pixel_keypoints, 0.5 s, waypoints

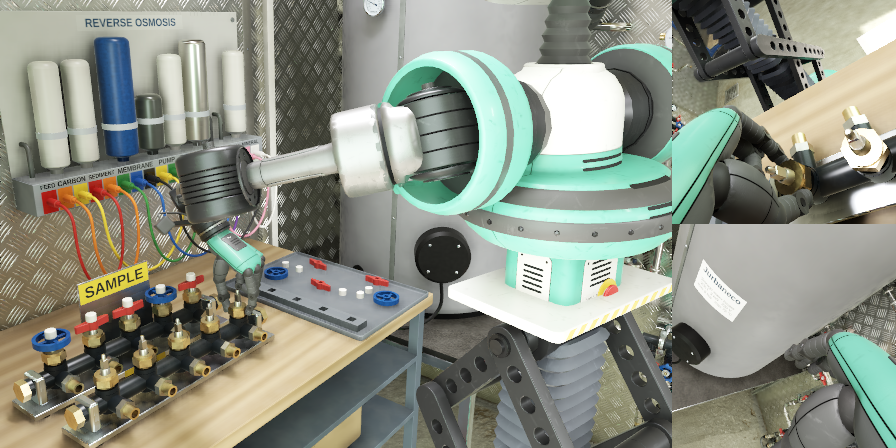R 448 -302 1242, -1 95 31, -13 -31 94, 96, tips 15 -12 123, 21 106 124, 4 106 125, -13 107 122, -28 104 102. L -177 150 1144, -1 95 32, -90 -15 41, 14, tips 23 -26 124, 15 -66 125, 7 -45 63, -10 -43 56, -22 -42 51. Base. Camera 597, 1 -95 -32

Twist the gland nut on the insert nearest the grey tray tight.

R730177499 L400530499393617500412625498t499504500i500496500m500500500r500500500l500500500 B500500500
